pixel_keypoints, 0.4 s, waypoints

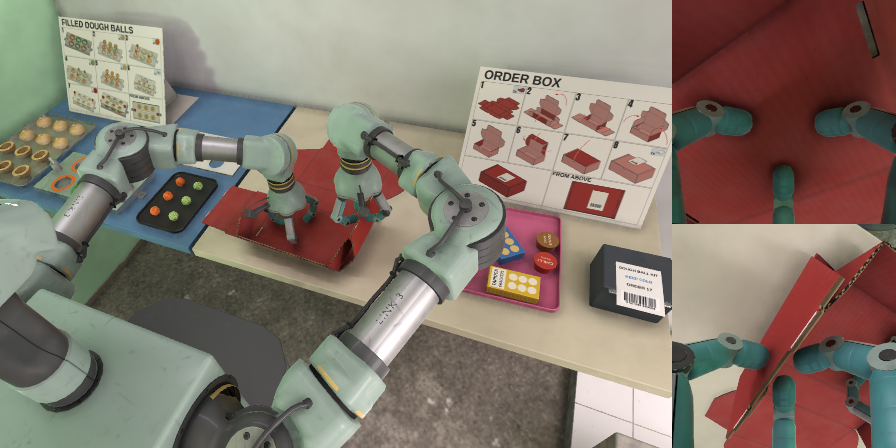R 52 -14 903, 9 65 76, -90 -26 34, 20, tips 0 -21 132, 14 8 131, -14 8 131. L -103 9 1045, 10 64 76, -90 -27 35, 53, tips 0 34 134, 30 -17 135, -31 -18 135. Base. Camera 1593, -8 -65 -76

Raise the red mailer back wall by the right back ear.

R560443473561507485533490481t500492500i509505502m490505502 L450464518443506518474522515t500504503i510488506m495499505 B500500500
